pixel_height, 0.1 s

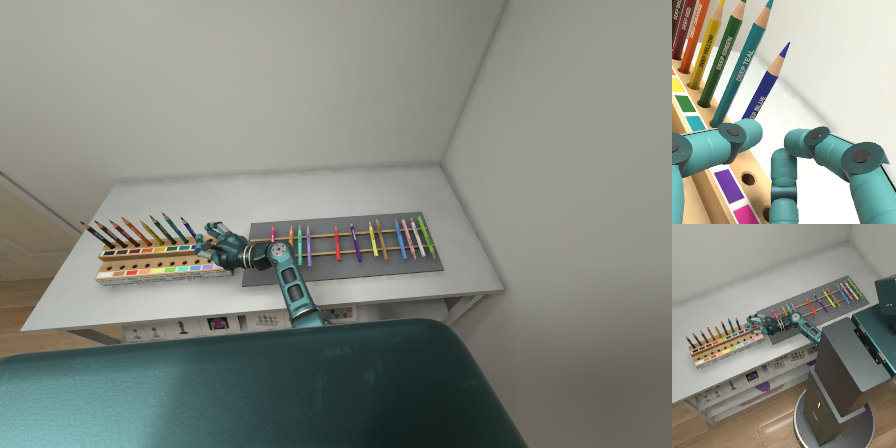R -363 588 432, -77 8 63, 63 2 78, 13, tips 0 -26 152, 8 5 153, -7 4 153. Base. Head 85 52. Camera 717, 0 79 62, 100 0 0

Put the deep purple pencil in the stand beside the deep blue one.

R230224132482499489499t500500500i500500500m501500500 B500500500 E500500
